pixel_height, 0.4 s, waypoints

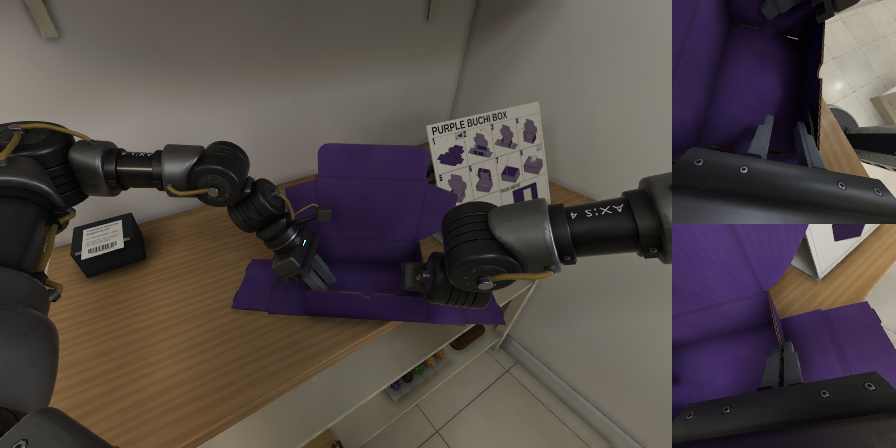R 178 458 424, 6 72 69, 100 0 -9, 2. L -17 452 394, 56 82 -13, -15 -5 -99, 30. Base. Head 23 37. Camera 502, 0 61 80, 100 0 0

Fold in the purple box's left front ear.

R422275043500502499498 L296275057500500500501 B500500500
